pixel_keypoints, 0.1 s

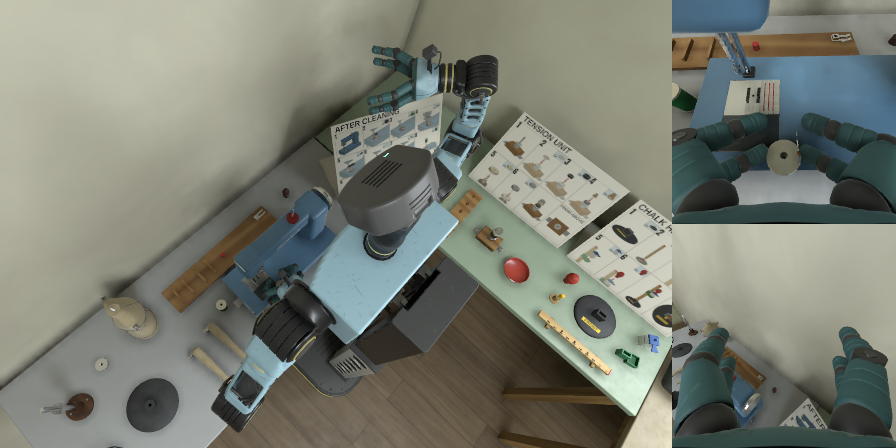R 89 -317 874, -98 -4 20, 10 -95 30, 112, tips 19 -66 131, 19 66 131, -19 66 131, -19 -66 131. L -190 171 1241, -61 -23 75, 69 -62 37, 29, tips 19 23 109, 19 -22 109, -19 -23 109, -19 22 110. Base. Camera 1290, 12 -38 -92

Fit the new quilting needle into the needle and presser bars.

R594282500537323500541248500 L460601500447571501432590498t500500500i500501500m500504499r500497498 B500500500
